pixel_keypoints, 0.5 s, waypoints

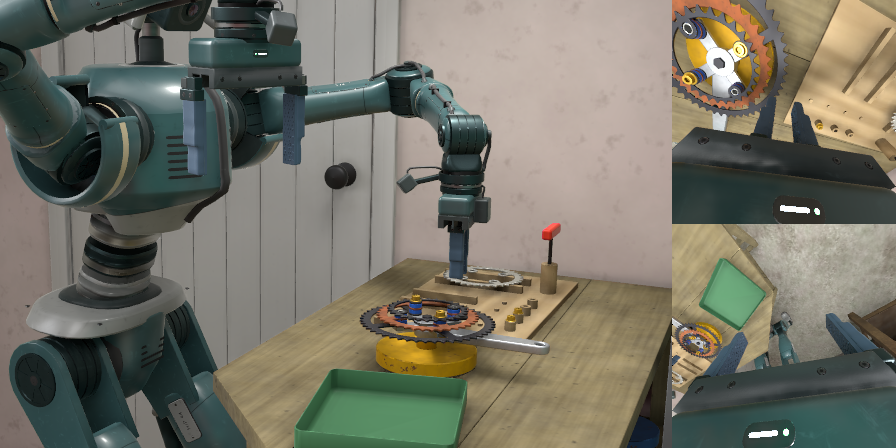R -92 -69 1003, -2 98 21, -74 13 -66, 110. L 191 69 1516, -1 98 20, 31 -19 93, 23. Base. Camera 1339, 1 -98 -20

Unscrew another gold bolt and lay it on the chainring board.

R410224500 L584460470594574463570577478 B500500500
